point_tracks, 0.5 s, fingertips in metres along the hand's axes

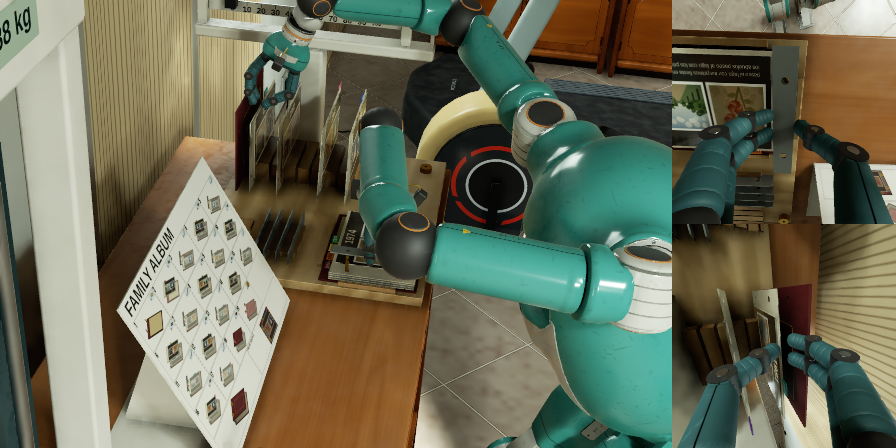R -144 -242 2099, -46 72 52, -87 -47 -12, 7, tips 0 -13 146, 12 12 146, -12 11 146. L 62 46 1862, -4 84 54, -19 52 -83, 20, tips 0 19 145, 12 -19 146, -12 -18 147. Base. Camera 1104, 5 -85 -53
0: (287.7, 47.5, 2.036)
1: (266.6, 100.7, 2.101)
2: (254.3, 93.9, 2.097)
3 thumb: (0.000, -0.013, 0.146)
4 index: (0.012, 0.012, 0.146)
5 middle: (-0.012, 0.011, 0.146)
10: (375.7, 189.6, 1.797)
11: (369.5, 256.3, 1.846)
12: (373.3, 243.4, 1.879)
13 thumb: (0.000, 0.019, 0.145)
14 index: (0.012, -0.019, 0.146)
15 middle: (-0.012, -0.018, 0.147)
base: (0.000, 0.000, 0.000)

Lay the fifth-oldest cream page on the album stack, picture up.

0: (285.4, 61.7, 2.046)
1: (264.9, 114.6, 2.110)
2: (252.5, 107.8, 2.107)
3 thumb: (0.000, -0.013, 0.145)
10: (374.0, 196.3, 1.801)
11: (369.5, 259.6, 1.857)
12: (372.0, 251.2, 1.878)
13 thumb: (0.000, 0.013, 0.144)
14 index: (0.012, -0.016, 0.146)
15 middle: (-0.012, -0.014, 0.145)
